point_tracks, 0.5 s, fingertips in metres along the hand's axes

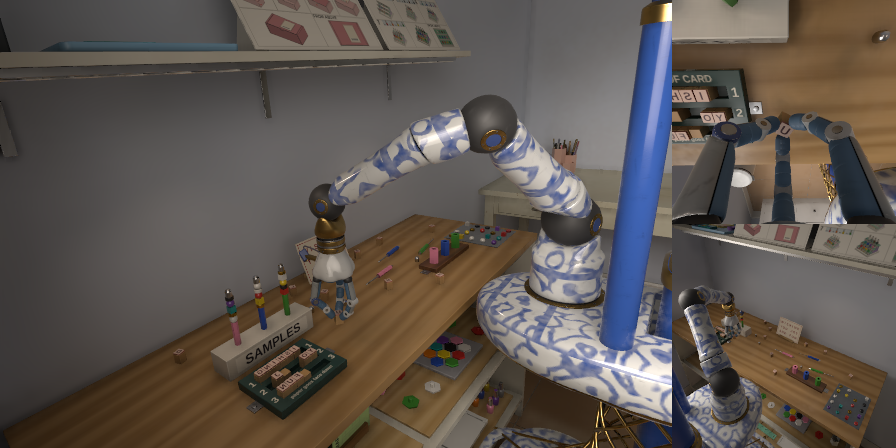R 4 193 898, 9 94 32, 95 -18 26, 15, tips 0 -14 145, 15 7 146, -15 7 146. Base. Camera 546, -9 -94 -32
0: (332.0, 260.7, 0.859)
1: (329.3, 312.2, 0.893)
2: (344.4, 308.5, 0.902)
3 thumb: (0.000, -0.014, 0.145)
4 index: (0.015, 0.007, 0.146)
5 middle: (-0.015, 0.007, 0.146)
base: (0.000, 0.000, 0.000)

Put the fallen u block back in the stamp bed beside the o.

0: (289.7, 288.8, 0.766)
1: (292.7, 345.1, 0.799)
2: (300.2, 340.1, 0.813)
3 thumb: (0.000, -0.010, 0.143)
4 index: (0.005, 0.004, 0.141)
5 middle: (-0.005, 0.005, 0.142)
